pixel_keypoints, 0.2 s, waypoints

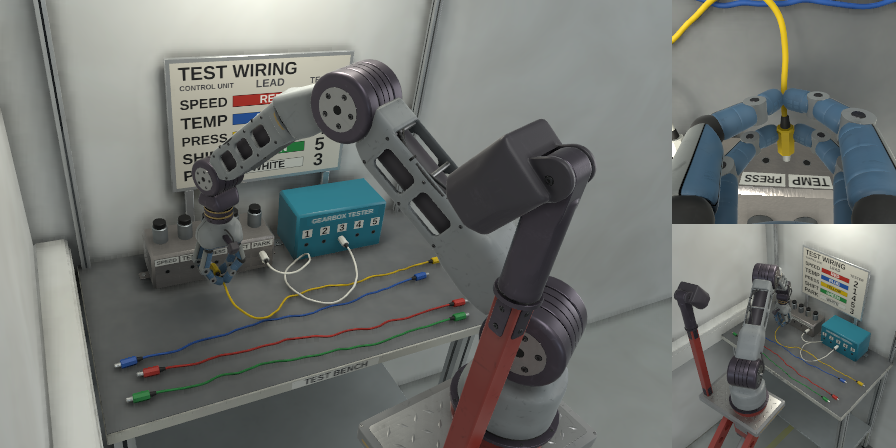R -254 110 1259, -10 84 54, -84 22 -49, 0, tips 18 -7 143, 18 7 143, -18 14 146, -18 -12 145. Base. Camera 905, 10 -82 -56

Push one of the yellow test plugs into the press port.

R388509524392574522383576523t500523485i500467477m500457470r500541472 B500500500
